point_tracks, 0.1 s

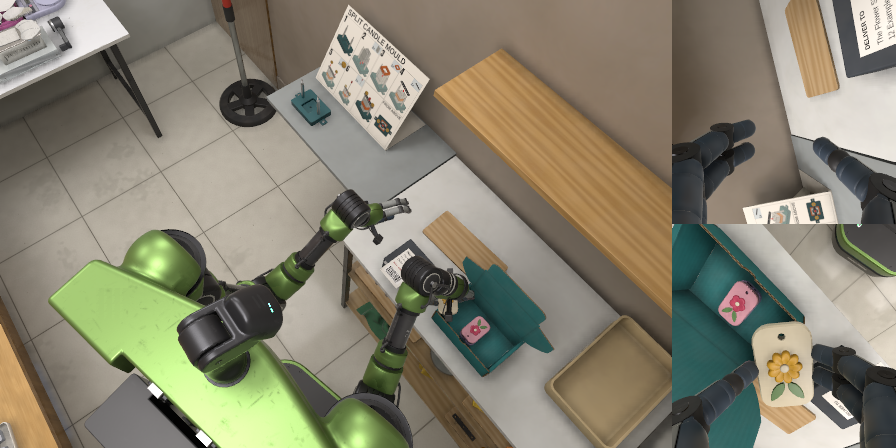R 304 202 1349, 16 37 91, -99 1 17, 47, tips 0 -32 145, 12 32 147, -12 32 146. L 176 -34 1420, 79 -10 61, -54 37 76, 53, tips 0 36 145, 12 -34 147, -12 -34 147. Base. Camera 2271, 1 -44 -90
0: (449.5, 286.3, 1.239)
1: (460.0, 297.8, 1.344)
2: (434.7, 297.6, 1.355)
3: (0.000, -0.032, 0.145)
4: (0.012, 0.032, 0.147)
5: (-0.012, 0.032, 0.146)
10: (365.0, 215.1, 1.347)
11: (388.7, 216.0, 1.447)
12: (404.8, 206.1, 1.392)
13: (0.000, 0.036, 0.145)
14: (0.012, -0.034, 0.147)
15: (-0.012, -0.034, 0.147)
base: (0.000, 0.000, 0.000)

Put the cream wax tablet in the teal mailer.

0: (449.5, 285.8, 1.240)
1: (457.1, 297.4, 1.345)
2: (437.5, 297.2, 1.354)
3: (0.000, -0.019, 0.142)
4: (0.012, 0.021, 0.145)
5: (-0.012, 0.022, 0.144)
10: (364.8, 215.0, 1.348)
11: (388.5, 216.0, 1.448)
12: (404.6, 206.0, 1.393)
14: (0.012, -0.035, 0.147)
15: (-0.012, -0.035, 0.147)
base: (-0.005, -0.008, -0.011)
